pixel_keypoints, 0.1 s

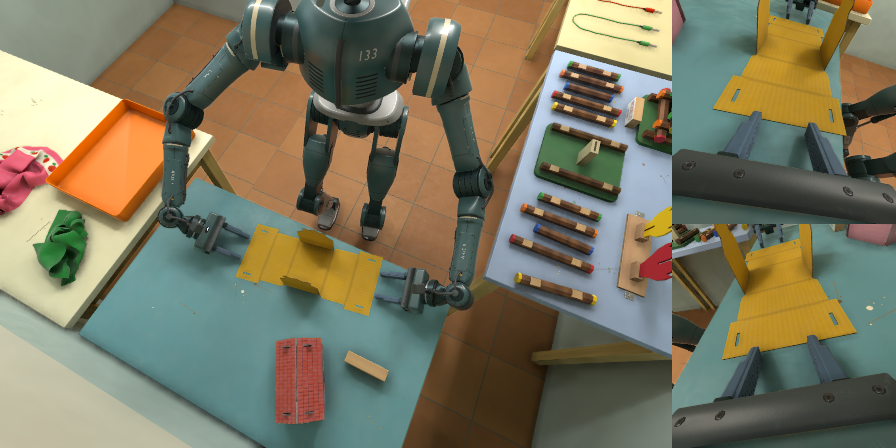R -285 66 999, 86 41 30, -28 88 -39, 57. L 130 174 938, -84 -2 55, 28 -88 39, 55. Base. Camera 945, -3 -41 -91

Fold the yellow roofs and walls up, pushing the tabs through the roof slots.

R369510498414515502403554498 L581597503544569505537611502 B500500500
